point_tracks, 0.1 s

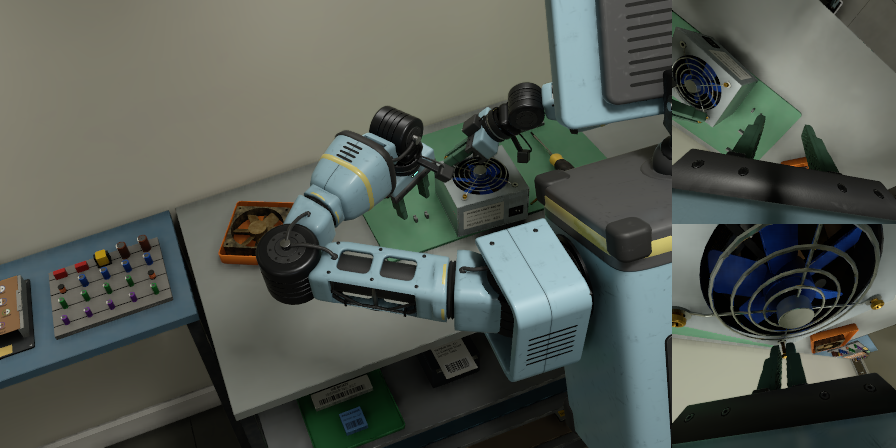R 247 -141 1654, -60 43 67, -25 70 -67, 8. L 147 -42 1477, 22 56 80, -69 67 -28, 52. Base. Camera 1235, -13 -69 -71
0: (491.8, 128.4, 1.573)
1: (451.4, 152.9, 1.664)
2: (449.4, 161.4, 1.645)
10: (402.8, 162.1, 1.381)
11: (399.4, 213.4, 1.467)
12: (424.4, 188.8, 1.487)
base: (0.000, 0.000, 0.000)

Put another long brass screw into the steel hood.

0: (491.8, 128.4, 1.573)
1: (452.0, 150.6, 1.669)
2: (448.9, 163.7, 1.640)
